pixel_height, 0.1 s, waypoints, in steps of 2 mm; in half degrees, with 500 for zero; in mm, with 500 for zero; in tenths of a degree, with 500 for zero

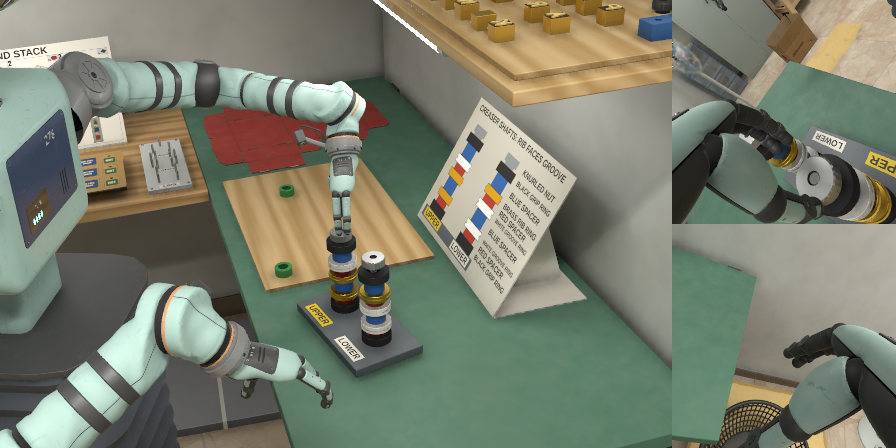R -104 708 843, 4 94 34, 99 0 -12, 81, tips 13 -10 103, 18 89 104, 3 90 105. L -34 757 1365, -1 100 0, -6 0 100, 52, tips 13 -7 104, 20 -71 105, 6 -72 105. Base. Camera 1765, -3 49 87, 100 6 0

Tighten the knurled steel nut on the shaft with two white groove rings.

R284392528498500500500t500500500 L346220509500500500499t500500500i500500500m500500500 B500500500
